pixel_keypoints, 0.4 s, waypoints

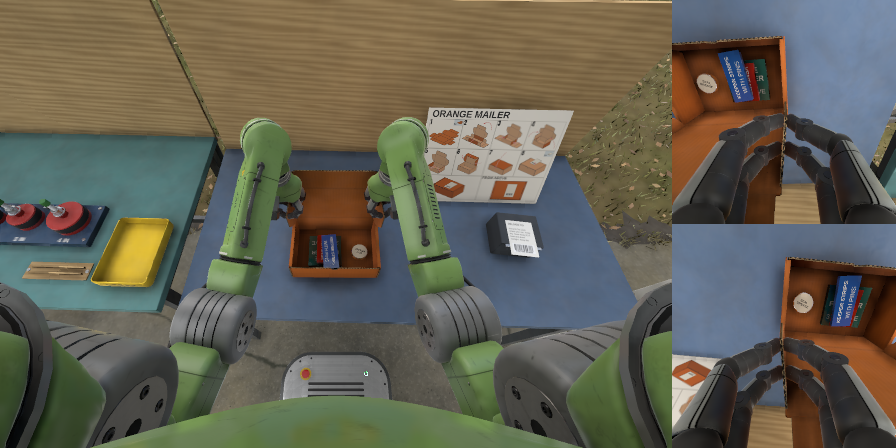R 118 -41 731, -1 41 91, -99 9 -5, 0, tips 18 -8 146, 18 5 146, -18 7 146, -18 -6 146. L -123 -39 730, 1 41 91, -100 -8 4, 0, tips 18 7 146, 18 -5 146, -18 -7 146, -18 5 146. Base. Head 0 60. Camera 1596, 0 -50 -87

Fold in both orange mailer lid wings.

R547502489544504504536503506t500524486i500468478m500465476r500535476 L448503489453505504461504506t500477486i500533477m500534477r500466477 B500500500 E501500
